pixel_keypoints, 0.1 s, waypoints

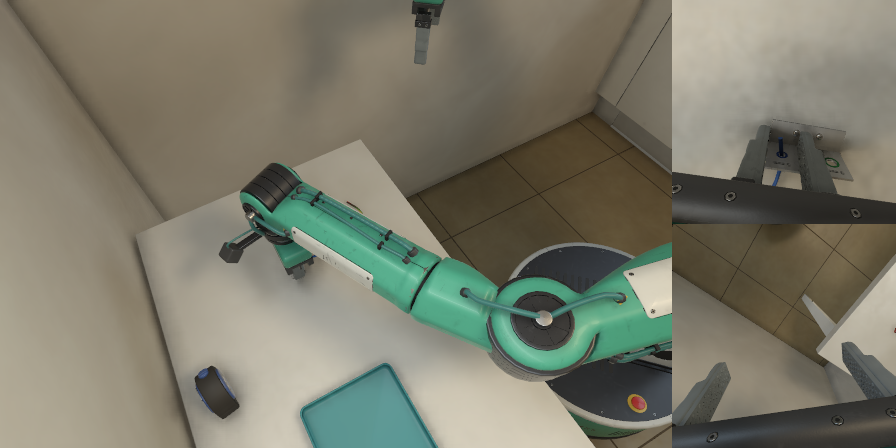R 167 -342 794, 7 55 84, -31 81 -50, 110. L -76 74 790, 7 55 83, -45 -73 52, 28. Camera 718, -7 -55 -83

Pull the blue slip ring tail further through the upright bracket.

R598129500597190500582252500 L447506500455553491460565509
